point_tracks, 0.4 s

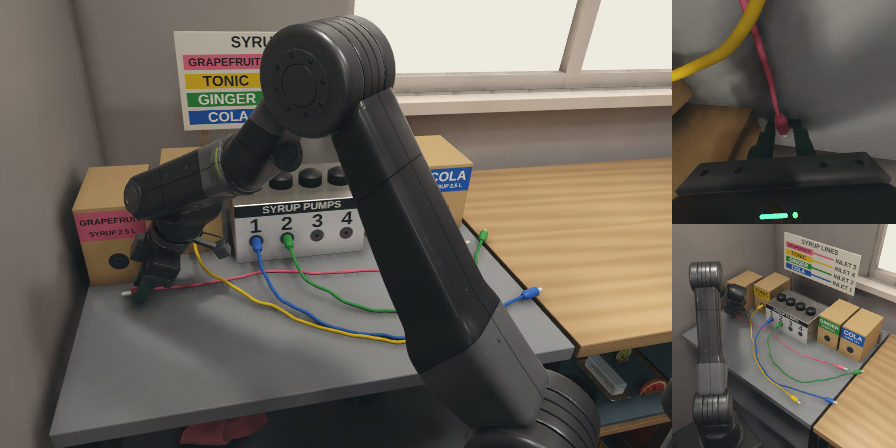R -340 113 874, -54 69 48, 23 67 -70, 25. Camera 575, 5 -86 -51
0: (166.0, 241.4, 0.816)
1: (140.4, 277.9, 0.890)
2: (139.3, 297.7, 0.858)

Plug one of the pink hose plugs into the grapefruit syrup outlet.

0: (166.4, 241.0, 0.817)
1: (140.6, 279.5, 0.888)
2: (139.3, 298.8, 0.855)
